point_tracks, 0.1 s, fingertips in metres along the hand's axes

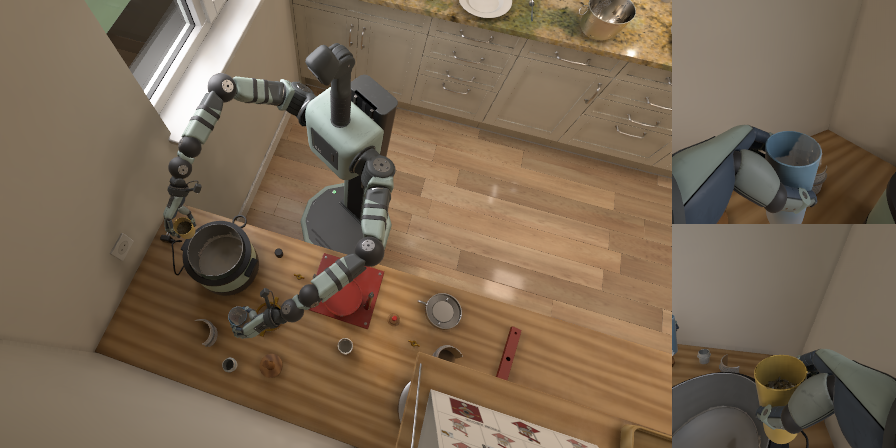R -495 15 1327, 33 75 58, -73 59 -34, 46, tips 15 12 105, 17 71 106, 3 71 106, -11 69 102. L -310 302 1281, -71 -14 69, 50 -79 36, 46, tips 15 -4 104, 18 -62 106, 3 -64 106, -11 -62 102. Base. Camera 1527, 0 -38 -93
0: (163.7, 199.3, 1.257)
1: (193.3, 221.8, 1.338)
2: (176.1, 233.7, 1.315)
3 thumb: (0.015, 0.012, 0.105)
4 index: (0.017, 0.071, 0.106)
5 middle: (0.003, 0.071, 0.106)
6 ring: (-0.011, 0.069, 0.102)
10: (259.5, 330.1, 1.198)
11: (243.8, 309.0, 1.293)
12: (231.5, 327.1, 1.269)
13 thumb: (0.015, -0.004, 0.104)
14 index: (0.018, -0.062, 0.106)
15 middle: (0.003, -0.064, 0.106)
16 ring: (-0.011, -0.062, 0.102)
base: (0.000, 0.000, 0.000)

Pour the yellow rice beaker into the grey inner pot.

0: (163.7, 199.2, 1.257)
1: (191.3, 223.0, 1.335)
2: (178.0, 232.2, 1.318)
3 thumb: (0.016, 0.049, 0.092)
4 index: (0.017, 0.056, 0.105)
5 middle: (0.004, 0.050, 0.102)
6 ring: (-0.011, 0.065, 0.101)
10: (259.4, 330.0, 1.198)
11: (242.4, 310.8, 1.290)
12: (232.8, 324.9, 1.272)
13 thumb: (0.016, -0.042, 0.096)
14 index: (0.017, -0.037, 0.098)
15 middle: (0.004, -0.051, 0.101)
16 ring: (-0.010, -0.057, 0.101)
base: (0.000, 0.000, -0.001)
